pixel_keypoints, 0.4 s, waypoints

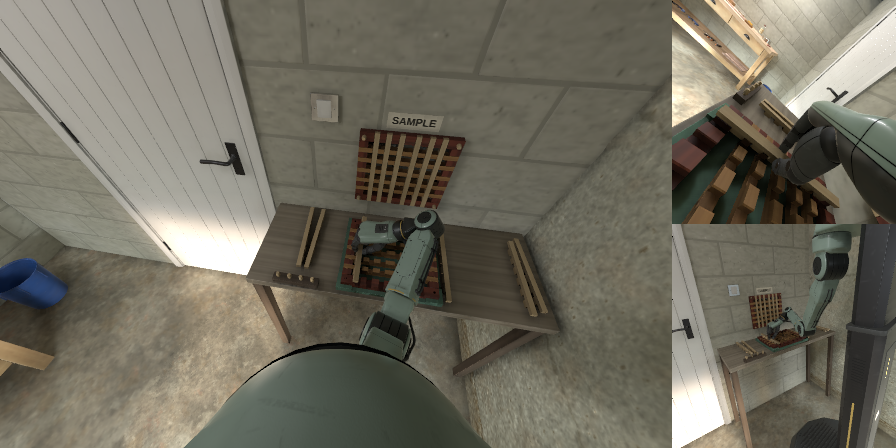R 88 91 896, -27 48 83, -94 -32 -12, 2, tips 20 41 149, 22 71 150, 8 54 76, -14 52 67. Base. Head 1 49. Camera 796, 0 -66 -76

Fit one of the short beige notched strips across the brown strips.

R537517509525540507523538509t502512497i502489496m500499501r500500500 B500500500 E500501
